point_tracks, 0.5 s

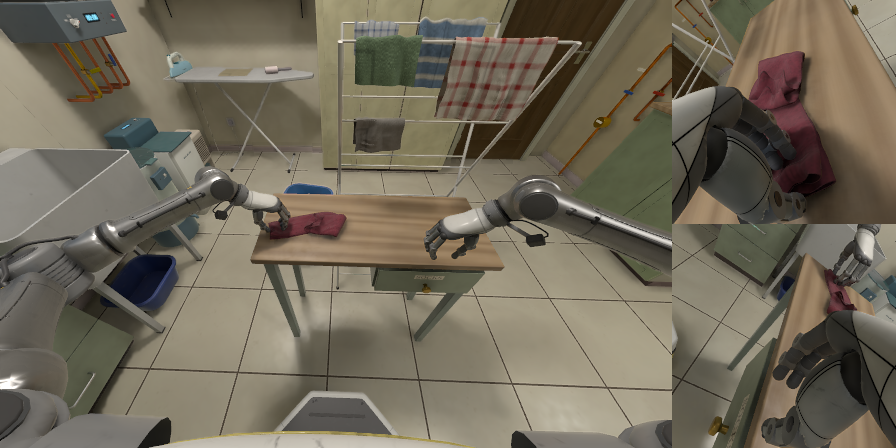R 294 81 606, 1 68 73, -99 -11 11, 39, tips 14 23 134, 25 78 135, 7 79 135, -11 79 132. L -201 11 744, 6 67 74, -95 26 -15, 32, tips 14 -24 134, 25 -74 135, 6 -72 135, -11 -70 132. Base. Camera 1386, 0 -69 -73
0: (462.0, 222.7, 0.518)
1: (455.3, 254.4, 0.603)
2: (432.6, 251.8, 0.609)
3: (0.014, 0.023, 0.134)
4: (0.025, 0.078, 0.135)
5: (0.007, 0.079, 0.135)
6: (-0.011, 0.079, 0.132)
10: (263.6, 199.2, 0.654)
11: (266.6, 228.2, 0.740)
12: (282.3, 224.1, 0.747)
13: (0.014, -0.024, 0.134)
14: (0.025, -0.074, 0.135)
15: (0.006, -0.072, 0.135)
16: (-0.011, -0.070, 0.132)
base: (0.000, 0.000, 0.000)

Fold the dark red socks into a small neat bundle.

0: (458.0, 249.8, 0.512)
1: (453.0, 274.9, 0.601)
2: (430.1, 273.0, 0.608)
10: (266.3, 199.5, 0.658)
11: (272.0, 227.6, 0.745)
12: (281.9, 225.0, 0.749)
13: (0.016, -0.035, 0.135)
14: (0.025, -0.064, 0.136)
15: (0.006, -0.062, 0.136)
16: (-0.011, -0.059, 0.131)
